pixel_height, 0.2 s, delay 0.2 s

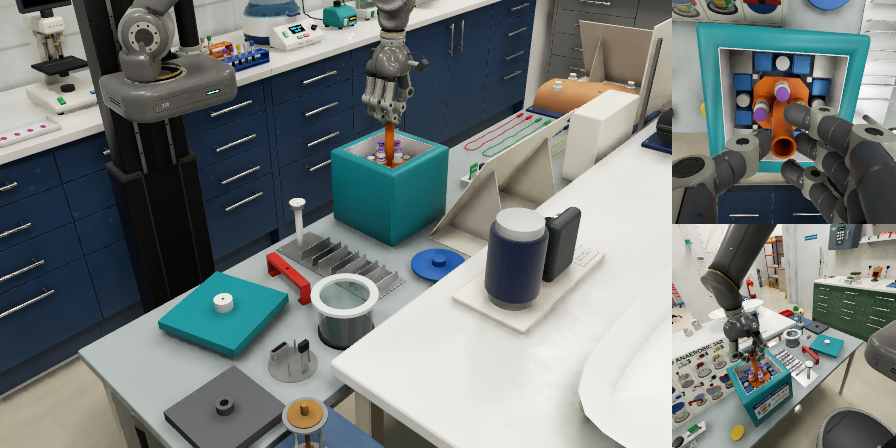R 111 565 1458, -3 100 -3, -71 -4 -70, 19, tips 0 -23 176, 30 8 176, 0 19 179, -30 8 176. Camera 868, -2 52 86, 100 4 0

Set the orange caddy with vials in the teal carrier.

R389132252500500500485t500509497i500500500m500486495r500500500
